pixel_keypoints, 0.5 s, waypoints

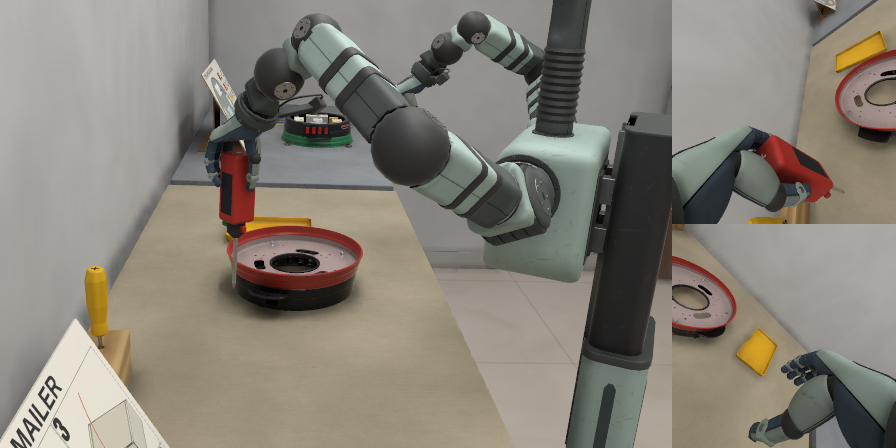R 135 -221 1659, -5 94 33, -99 -10 13, 70, tips 12 -2 104, 17 81 106, 3 81 105, -11 81 102. L -152 -66 1131, -5 94 34, 77 25 -59, 37, tips 14 -13 104, 18 -62 105, 4 -63 105, -11 -56 102. Base. Camera 611, 5 -94 -33

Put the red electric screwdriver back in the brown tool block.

R563273500t500500500i500501500m500500500r500500500 L301346355315482363295472359t500471492i499517495m500510498r501502499 B500500500
